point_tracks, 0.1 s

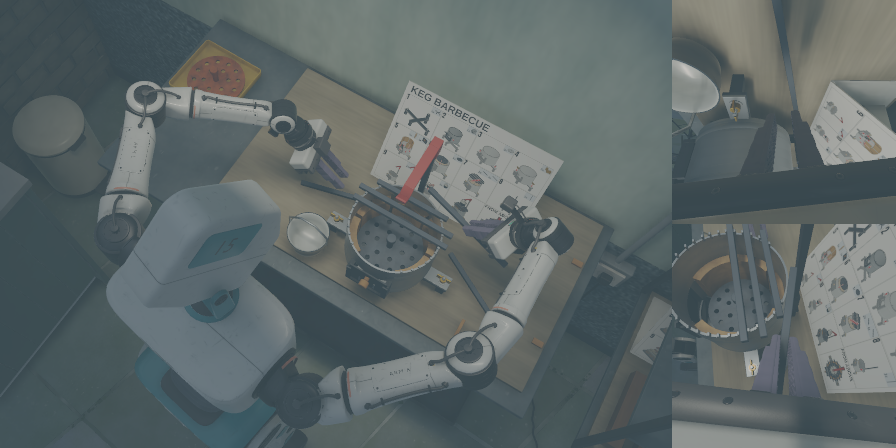R 310 10 1541, -42 -6 90, 76 -57 32, 12. L 11 -114 1719, 51 50 70, 34 -86 38, 22. Base. Camera 1683, 3 -39 -92
0: (505.5, 230.9, 1.432)
1: (466.4, 231.2, 1.536)
2: (476.1, 223.3, 1.546)
10: (314.4, 150.7, 1.635)
11: (342.2, 171.2, 1.727)
12: (336.7, 184.9, 1.711)
base: (0.000, 0.000, 0.000)

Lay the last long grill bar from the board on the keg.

0: (488.6, 222.8, 1.413)
1: (449.9, 224.8, 1.515)
2: (455.5, 219.3, 1.522)
10: (314.5, 155.0, 1.679)
11: (341.6, 173.9, 1.772)
12: (336.8, 187.5, 1.756)
